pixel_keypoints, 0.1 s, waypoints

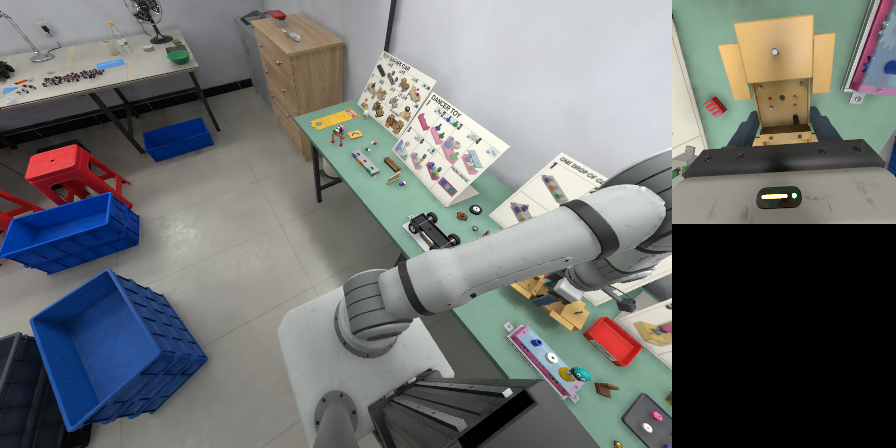R 639 214 689, 1 56 83, -76 54 -35, 71. Base. Camera 757, 0 -56 -83

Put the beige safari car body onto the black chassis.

R737541463696549478708588457 B500500500
